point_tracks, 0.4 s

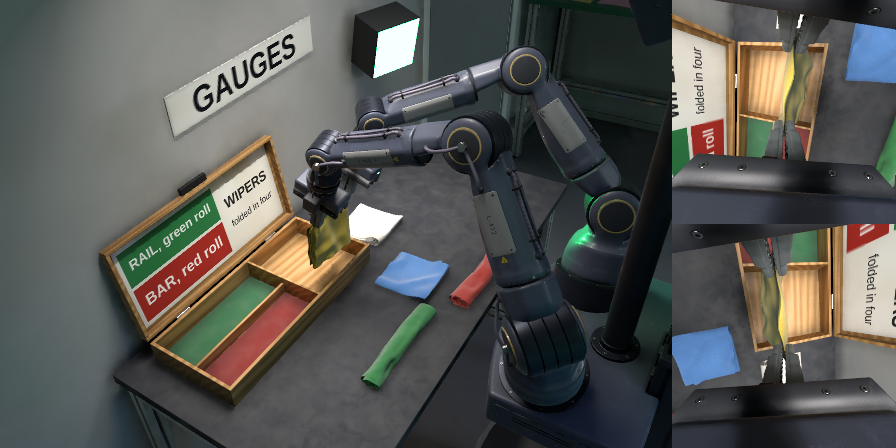R 19 -64 1456, -25 71 65, -79 -54 29, 4. L -42 -8 1391, -12 58 81, 81 52 -26, 3. Base. Camera 1068, -7 -79 -62
0: (357.3, 154.6, 1.377)
1: (347.1, 198.1, 1.452)
2: (338.9, 192.6, 1.459)
10: (321.4, 185.1, 1.294)
11: (320.3, 222.1, 1.388)
12: (311.8, 216.6, 1.394)
base: (0.000, 0.000, 0.000)

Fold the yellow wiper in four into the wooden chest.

0: (338.8, 151.3, 1.397)
1: (326.8, 192.4, 1.475)
2: (320.3, 187.6, 1.480)
10: (301.9, 181.3, 1.314)
11: (299.4, 216.3, 1.409)
12: (292.4, 211.4, 1.414)
